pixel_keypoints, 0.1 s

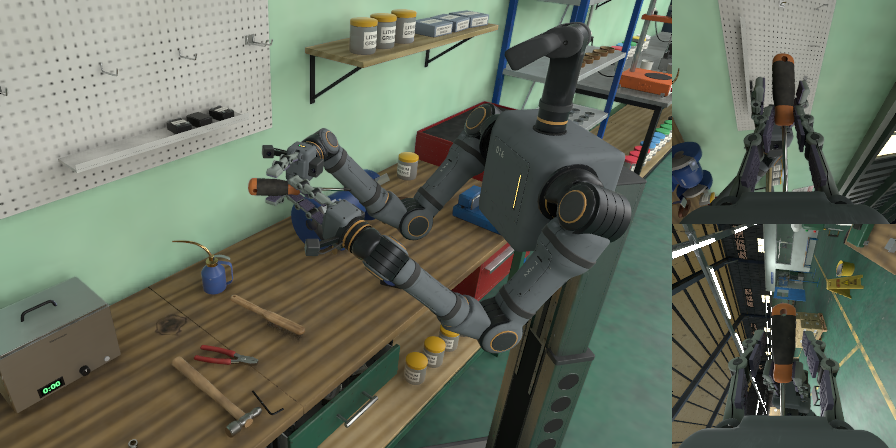R -121 -77 1072, -38 46 -81, -9 85 52, 50. L -76 -64 1063, -72 -55 44, 12 -71 -69, 26. Camera 1931, 3 -86 -51

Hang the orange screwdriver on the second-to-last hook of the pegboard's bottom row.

R462410496 L503499501461444509460456492
